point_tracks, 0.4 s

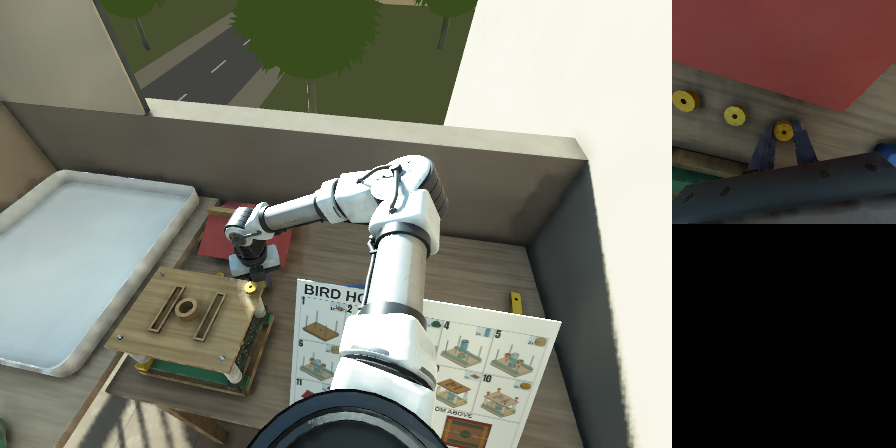R -193 158 812, -1 68 73, 94 -23 23, 23. Base. Camera 717, 0 -68 -73
0: (252.6, 255.6, 0.724)
1: (252.8, 285.7, 0.807)
2: (269.4, 281.1, 0.817)
base: (0.000, 0.000, 0.000)

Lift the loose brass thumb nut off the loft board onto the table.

0: (252.4, 256.4, 0.726)
1: (249.4, 287.4, 0.807)
2: (273.1, 280.6, 0.821)
